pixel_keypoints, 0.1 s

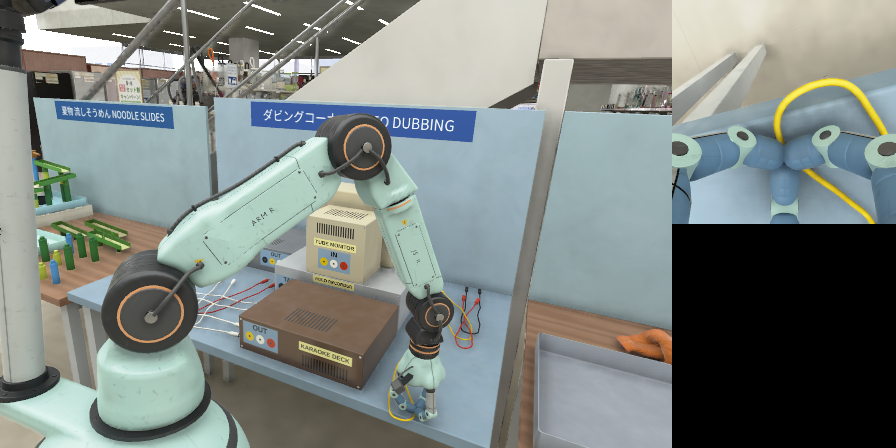R 170 398 848, -4 96 29, -32 -29 91, 1, tips 0 -8 133, 7 4 134, -7 5 133. Base. Camera 622, 4 -96 -29

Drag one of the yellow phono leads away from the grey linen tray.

R585705500580781503577773497t500507494i490494492m510494492 B500500500
